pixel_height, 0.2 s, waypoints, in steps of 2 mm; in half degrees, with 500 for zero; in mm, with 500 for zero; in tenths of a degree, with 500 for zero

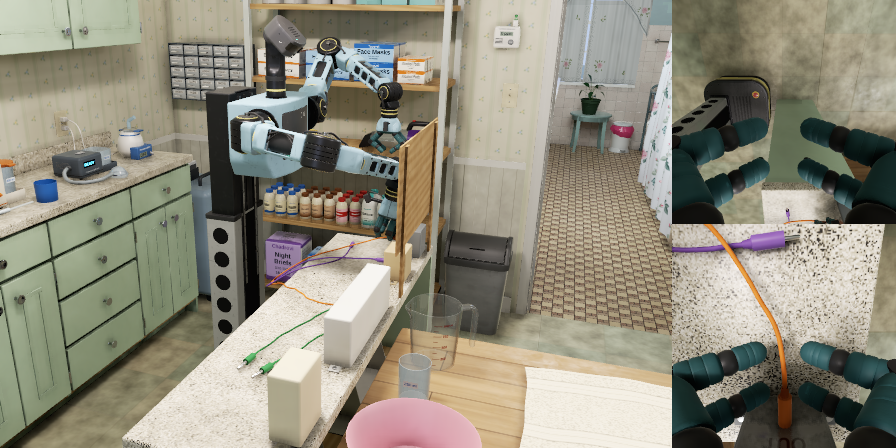R 154 670 1785, -16 98 6, 34 0 94, 22, tips 19 -20 109, 19 19 109, -19 19 109, -19 -19 109. L 190 508 2219, 0 100 0, 94 0 -34, 22, tips 19 19 109, 19 -19 109, -19 -19 109, -19 19 109. Base. Camera 1563, 0 33 94, 100 -1 0

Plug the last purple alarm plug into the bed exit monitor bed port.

R384234453500499500501t500499500i500500500m500501500 L387153528500500500499t500500500i500500501m500500501r500501501 B500500500
